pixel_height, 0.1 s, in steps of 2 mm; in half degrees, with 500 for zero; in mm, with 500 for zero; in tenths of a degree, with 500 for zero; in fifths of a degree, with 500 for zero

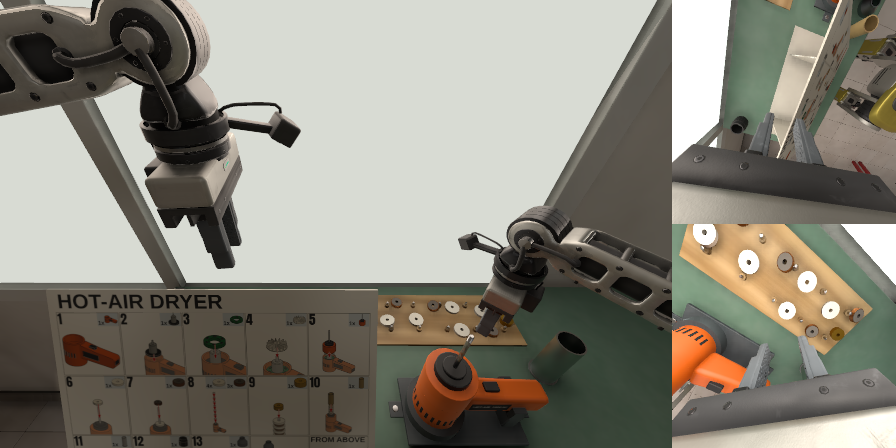R 283 446 292, 0 100 -1, 66 1 75, 39. L -131 220 243, 0 100 0, 8 0 -100, 28. Base. Head 9 37. Camera 1358, 0 61 80, 100 0 0

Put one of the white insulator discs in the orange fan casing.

R470318439501487500500 L206226571500500500500 B500500500
